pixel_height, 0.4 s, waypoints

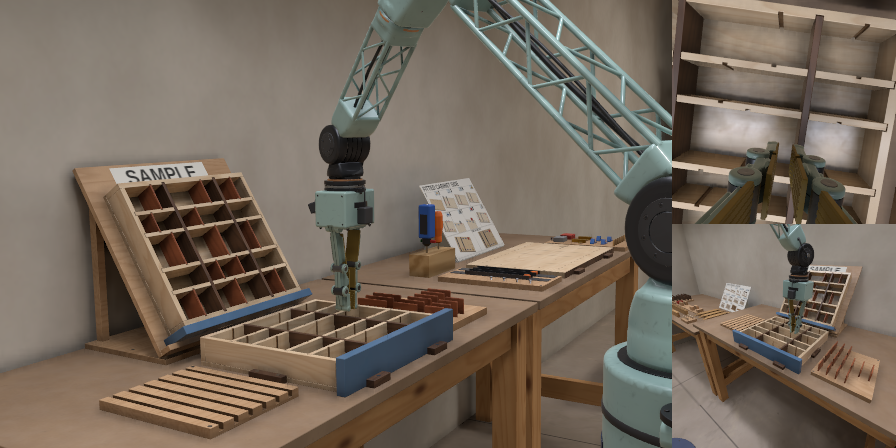R 14 374 1706, -1 100 -1, 56 1 83, 15. Camera 477, 0 12 99, 100 2 0

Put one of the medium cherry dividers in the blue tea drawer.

R388288101501500499500
